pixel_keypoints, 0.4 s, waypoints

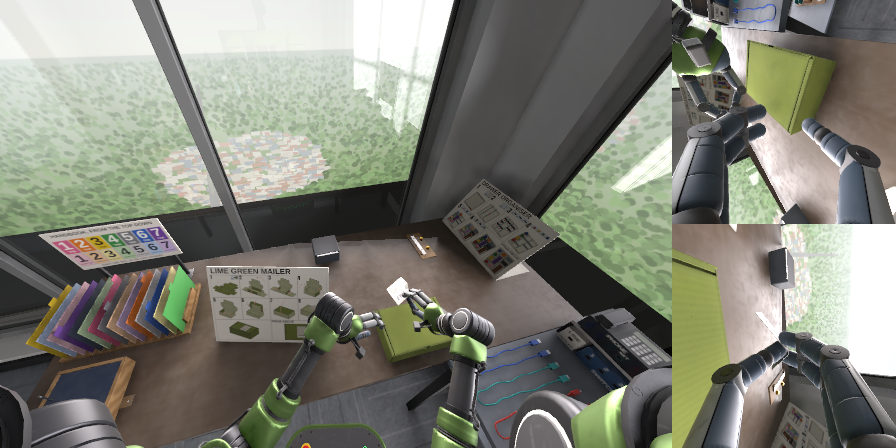R 253 252 787, -45 -34 83, -11 -90 -42, 0, tips 0 -5 143, 12 3 146, -12 3 145. L 116 332 712, 72 29 63, -59 73 34, 39, tips 0 29 146, 12 -28 147, -12 -28 146. Base. Camera 896, 0 -73 -69

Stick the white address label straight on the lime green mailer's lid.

R626676434593638445594631445t500508496i500492496m500494497 L539617585554634567564621578t500500501i500500499m500500500 B500499500
